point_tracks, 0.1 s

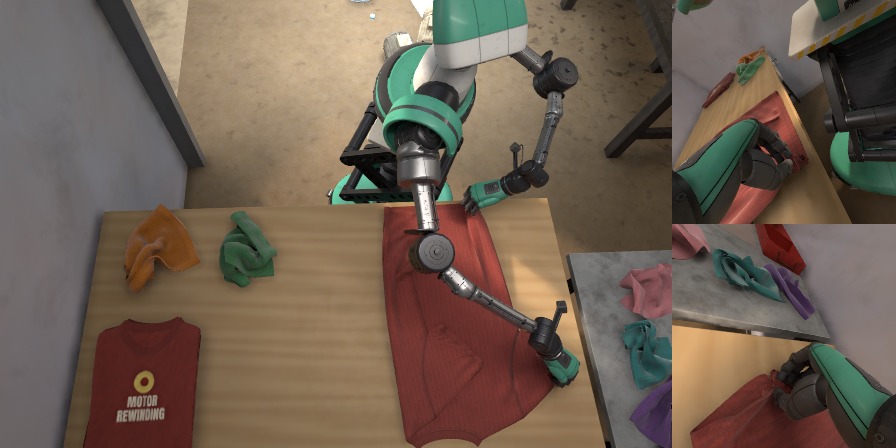R 595 385 1319, 2 40 92, 83 51 -24, 13, tips 16 36 122, 21 62 124, 4 65 124, -13 65 122, -27 67 109. L 419 -65 1473, -6 40 91, 99 -5 9, 0, tips 16 -44 122, 21 -58 125, 4 -56 125, -12 -52 122, -27 -54 109. Base. Camera 2176, 0 -40 -92
0: (570.9, 357.0, 1.209)
1: (546.3, 359.9, 1.322)
2: (557.5, 366.8, 1.315)
3: (0.016, 0.036, 0.122)
4: (0.021, 0.062, 0.124)
5: (0.004, 0.065, 0.124)
6: (-0.013, 0.065, 0.122)
7: (-0.027, 0.067, 0.109)
10: (485.2, 183.0, 1.364)
11: (474.9, 201.6, 1.474)
12: (468.6, 201.9, 1.472)
13: (0.016, -0.044, 0.122)
14: (0.021, -0.058, 0.125)
15: (0.004, -0.056, 0.125)
16: (-0.012, -0.052, 0.122)
17: (-0.027, -0.054, 0.109)
base: (0.000, 0.000, 0.000)

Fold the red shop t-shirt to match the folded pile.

0: (568.9, 357.0, 1.213)
1: (542.3, 358.4, 1.329)
2: (557.4, 367.8, 1.318)
3: (0.015, 0.028, 0.124)
4: (0.021, 0.066, 0.125)
5: (0.004, 0.067, 0.125)
6: (-0.013, 0.066, 0.122)
7: (-0.027, 0.069, 0.109)
10: (485.3, 183.3, 1.364)
11: (474.9, 201.9, 1.474)
12: (468.6, 202.2, 1.472)
13: (0.017, -0.057, 0.115)
14: (0.020, -0.045, 0.120)
15: (0.004, -0.052, 0.122)
